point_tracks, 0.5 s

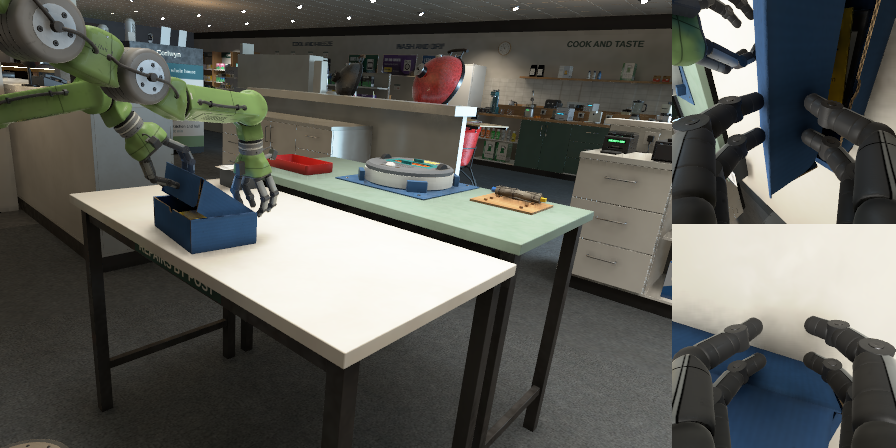R -208 -44 1226, 0 90 44, 84 24 -48, 36, tips 18 -26 147, 18 26 147, -18 26 147, -18 -26 146. L -381 -119 1147, 47 61 63, -62 74 -26, 34, tips 18 25 146, 18 -25 146, -18 -25 147, -18 26 147. Base. Camera 389, 7 -96 -28
0: (251.2, 162.0, 1.173)
1: (246.7, 203.8, 1.239)
2: (263.0, 208.5, 1.212)
3: (0.018, -0.026, 0.147)
4: (0.018, 0.026, 0.147)
5: (-0.018, 0.026, 0.147)
6: (-0.018, -0.026, 0.146)
10: (142.3, 138.2, 1.071)
11: (170.6, 182.1, 1.140)
12: (186.2, 166.2, 1.154)
13: (0.018, 0.025, 0.146)
14: (0.018, -0.025, 0.146)
15: (-0.018, -0.025, 0.147)
16: (-0.018, 0.026, 0.147)
base: (0.000, 0.000, 0.000)

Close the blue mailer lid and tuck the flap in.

0: (250.7, 162.2, 1.173)
1: (246.3, 204.0, 1.239)
2: (262.6, 208.7, 1.212)
6: (-0.018, -0.028, 0.147)
10: (130.5, 158.9, 1.067)
11: (167.5, 195.5, 1.143)
12: (179.9, 176.9, 1.151)
13: (0.018, 0.025, 0.147)
14: (0.018, -0.025, 0.147)
16: (-0.018, 0.024, 0.147)
